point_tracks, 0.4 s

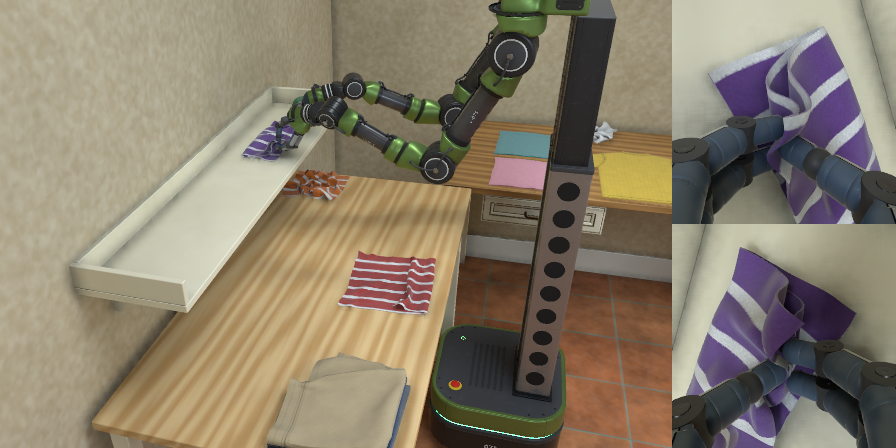R -132 -339 2177, -60 58 55, 79 31 53, 0, tips 0 -6 142, 12 8 144, -12 8 144. L -180 -253 2031, -60 58 55, -51 -81 30, 0, tips 0 5 141, 12 -7 144, -12 -8 145. Base. Camera 1182, -2 -86 -51
0: (316.7, 98.2, 2.111)
1: (293.6, 121.5, 2.171)
2: (298.5, 123.9, 2.182)
3: (0.000, -0.006, 0.142)
4: (0.012, 0.008, 0.144)
5: (-0.012, 0.008, 0.144)
10: (299.6, 117.3, 1.965)
11: (276.5, 140.4, 2.034)
12: (279.6, 145.3, 2.029)
13: (0.000, 0.005, 0.141)
14: (0.012, -0.007, 0.144)
15: (-0.012, -0.008, 0.145)
base: (0.000, 0.000, 0.000)

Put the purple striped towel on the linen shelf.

0: (317.1, 98.3, 2.113)
1: (293.7, 121.8, 2.172)
2: (298.6, 124.2, 2.182)
3: (0.000, 0.010, 0.133)
4: (0.012, -0.005, 0.138)
5: (-0.012, -0.004, 0.139)
10: (299.4, 117.9, 1.964)
11: (276.4, 140.7, 2.034)
12: (279.5, 145.6, 2.029)
13: (0.000, -0.009, 0.133)
14: (0.012, 0.006, 0.138)
15: (-0.012, 0.006, 0.138)
